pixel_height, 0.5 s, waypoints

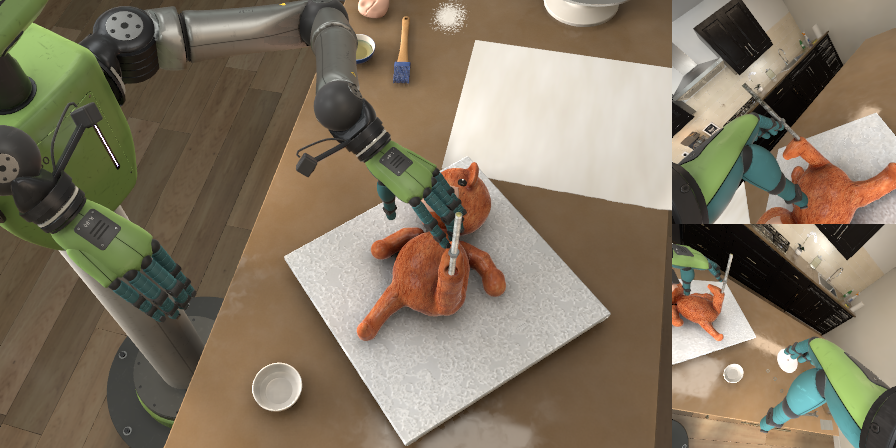R -293 761 415, 0 100 0, 88 0 -48, 96, tips 15 -12 123, 21 106 124, 4 106 125, -13 107 122, -28 104 102. L 54 940 582, 25 94 -23, -69 34 64, 96, tips 15 12 123, 22 -106 124, 4 -106 125, -13 -107 122, -28 -104 102. Camera 1183, -7 84 53, 100 8 0

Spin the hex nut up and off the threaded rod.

R146275422500500500500 L400245243500500500500t500500500i500499500m500500500r500500500l500500500
